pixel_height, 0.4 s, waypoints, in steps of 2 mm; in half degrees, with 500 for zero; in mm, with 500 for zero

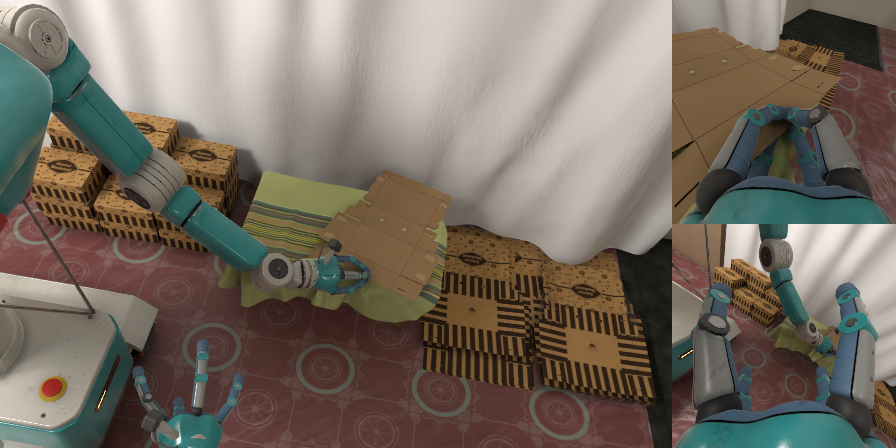R -153 817 357, -17 15 97, 93 35 11, 126, tips 0 -73 123, 72 0 123, 0 72 123, -72 0 123. L 138 1043 702, 91 33 25, 42 -73 -54, 0, tips 0 7 122, 7 0 123, 0 -5 126, -6 0 123. Camera 1263, 6 78 63, 100 -7 0

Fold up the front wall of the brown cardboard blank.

R189377223 L363271110499506498500t500481486i470500474m500533470r530500475
